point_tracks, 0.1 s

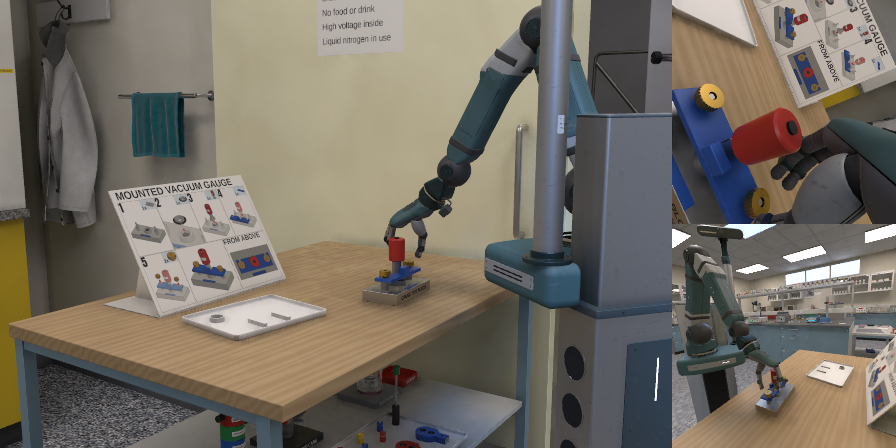R 173 67 1778, 9 90 42, -96 -4 28, 34, tips 15 22 124, 24 71 125, 6 71 125. Base. Camera 455, -1 -99 -16
0: (404.5, 205.3, 1.728)
1: (418.1, 251.5, 1.771)
2: (395.8, 250.3, 1.786)
3: (0.015, 0.022, 0.124)
4: (0.024, 0.071, 0.125)
5: (0.006, 0.071, 0.125)
base: (0.000, 0.000, 0.000)

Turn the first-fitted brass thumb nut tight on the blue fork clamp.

0: (404.3, 206.7, 1.730)
1: (417.8, 252.9, 1.772)
2: (395.7, 251.8, 1.788)
5: (0.007, 0.072, 0.125)
base: (0.000, 0.000, -0.001)
